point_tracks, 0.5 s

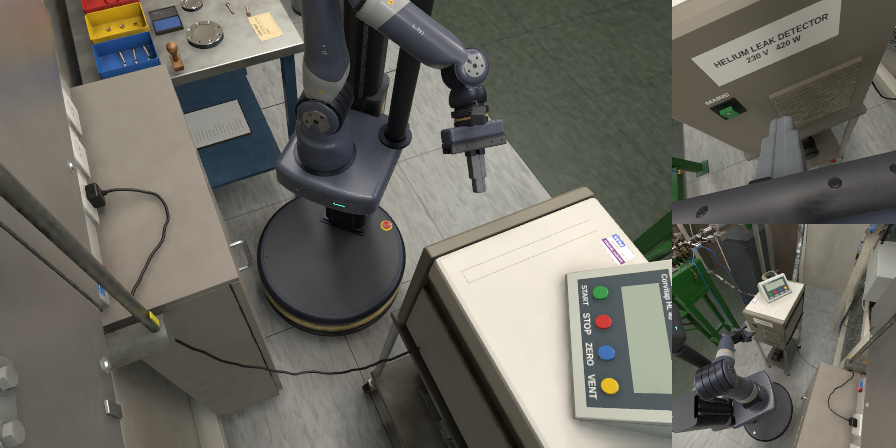R 281 -74 923, 18 97 18, -97 21 -14, 0. Camera 1889, 2 -50 -86
0: (470.4, 123.8, 0.901)
1: (482.8, 184.3, 0.924)
2: (473.3, 186.3, 0.921)

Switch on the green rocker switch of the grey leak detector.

0: (497.3, 124.7, 0.922)
1: (513.9, 181.6, 0.950)
2: (505.5, 184.6, 0.945)
